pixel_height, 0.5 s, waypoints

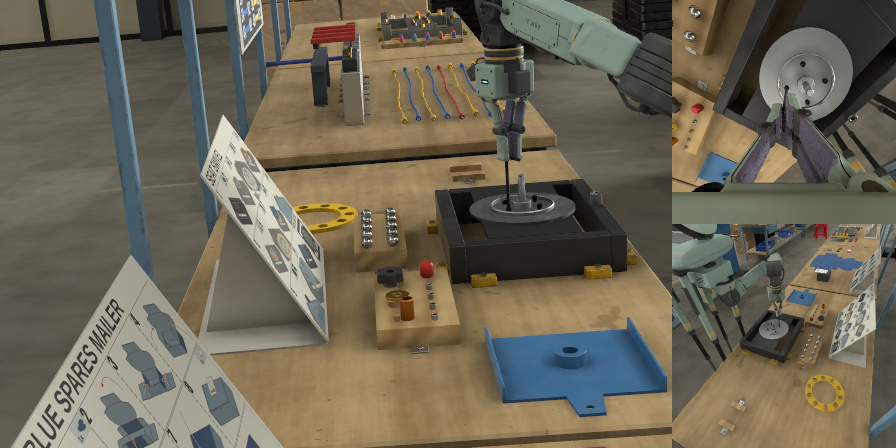R 249 435 1757, -1 100 -3, 84 3 54, 4. Base. Camera 614, -3 29 96, 100 9 0

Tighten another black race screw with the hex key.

R503149179500635500496
